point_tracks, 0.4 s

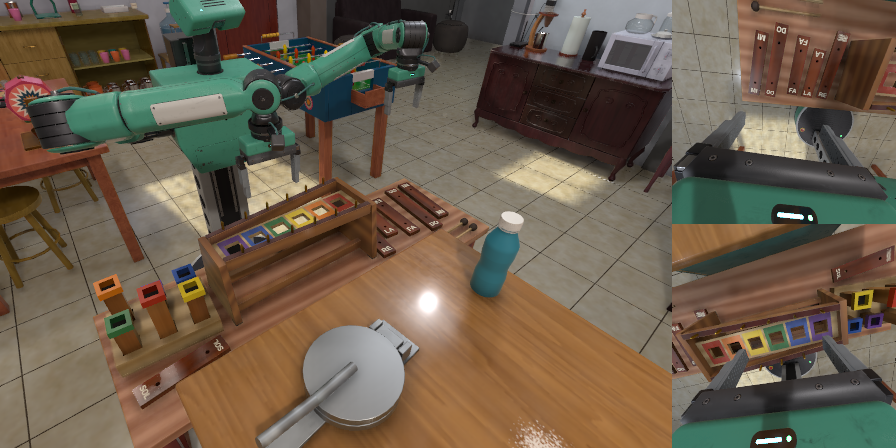R -147 -92 828, -2 78 62, -83 33 -44, 110. L 212 -376 1160, -2 78 62, -83 33 -44, 110. Base. Camera 800, 2 -79 -62
0: (265.7, 133.7, 0.753)
1: (296.0, 175.0, 0.856)
2: (244.1, 191.0, 0.799)
10: (406.3, 66.7, 1.085)
11: (385.4, 109.9, 1.131)
12: (416.0, 102.2, 1.189)
base: (0.000, 0.000, 0.000)

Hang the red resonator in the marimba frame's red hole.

0: (268.0, 132.1, 0.756)
1: (297.8, 173.6, 0.859)
2: (246.2, 189.3, 0.801)
10: (407.4, 67.0, 1.090)
11: (386.4, 110.0, 1.135)
12: (416.8, 102.5, 1.193)
base: (0.000, 0.001, 0.001)
